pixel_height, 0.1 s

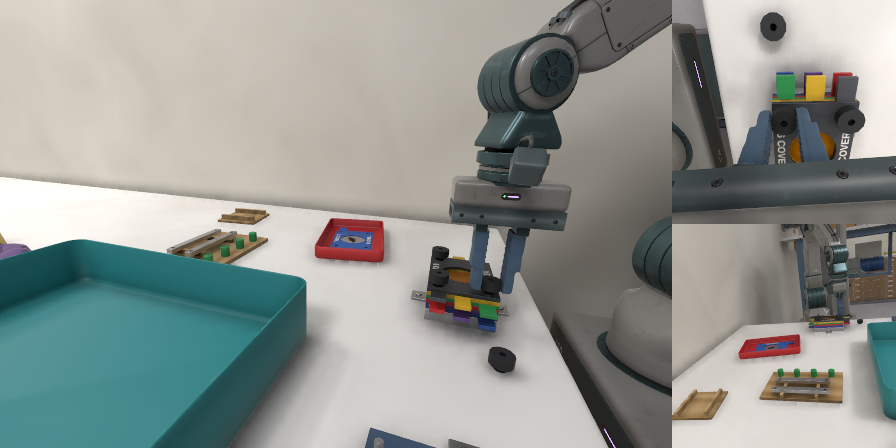R 191 168 353, 0 100 0, -97 0 25, 23. Base. Camera 231, 1 28 96, 100 -2 0

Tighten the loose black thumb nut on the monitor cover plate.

R489279063500558500494 B500500500
